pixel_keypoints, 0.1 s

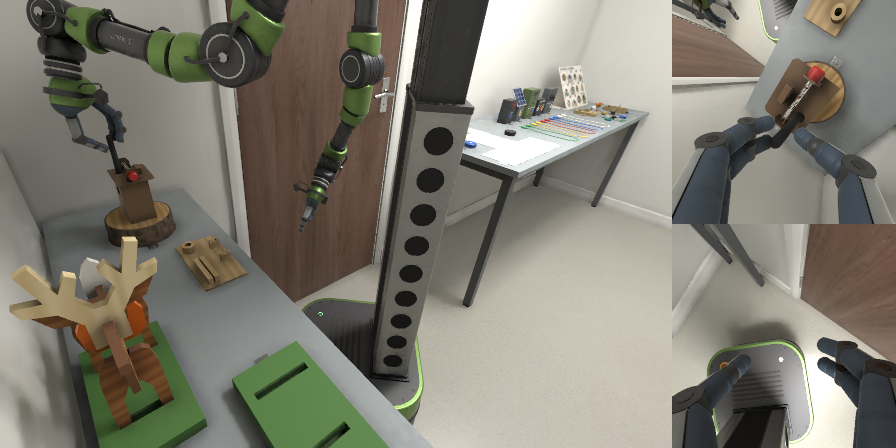R -116 -8 1267, -37 80 47, 16 -45 88, 70, tips 0 -44 145, 12 43 146, -12 43 146. L -514 -189 777, 11 62 78, -37 75 -55, 20, tips 0 19 145, 12 -18 146, -12 -19 147. Base. Camera 1312, 5 -85 -52

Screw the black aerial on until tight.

R479455500465505496470487504t500500500i500500500m500500500 L253293527269381493281367511t500500500i500500500m500501499 B500500500
